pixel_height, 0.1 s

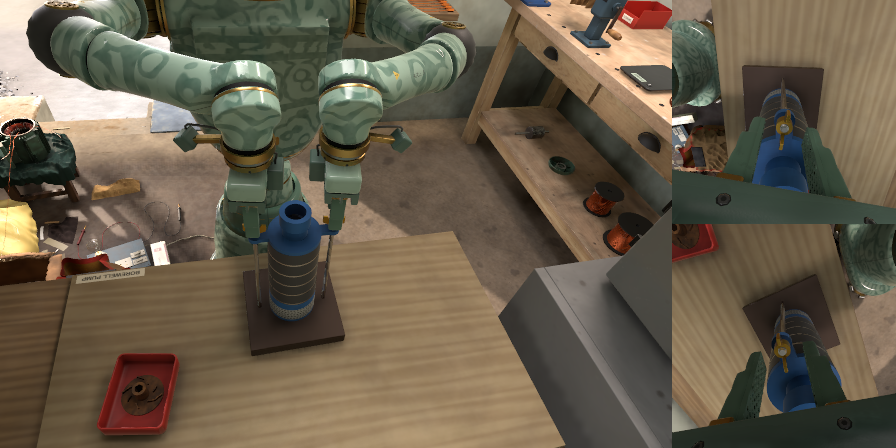R -78 489 438, 0 100 1, -4 -1 100, 36. L 47 492 466, 1 100 -1, 3 -1 -100, 36. Base. Camera 782, 7 74 67, 100 -10 0

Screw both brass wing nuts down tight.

R253207305500487500464 L335201302500487500464 B500500500
